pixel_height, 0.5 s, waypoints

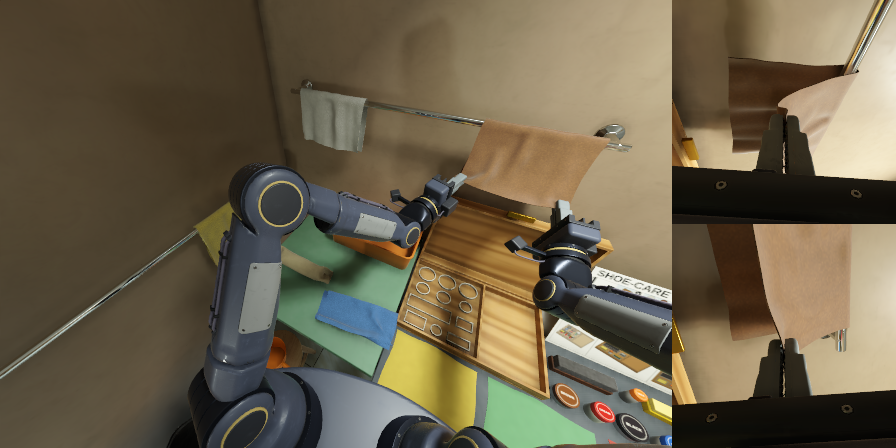R 500 329 378, 44 -20 88, -8 -98 -18, 2. L 317 328 485, 77 -20 60, -16 -98 -12, 2. Base. Head 15 45. Camera 736, 0 71 70, 100 0 0

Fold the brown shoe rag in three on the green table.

R570208439474500514501 L458177439482502524502 B500500500 E501500
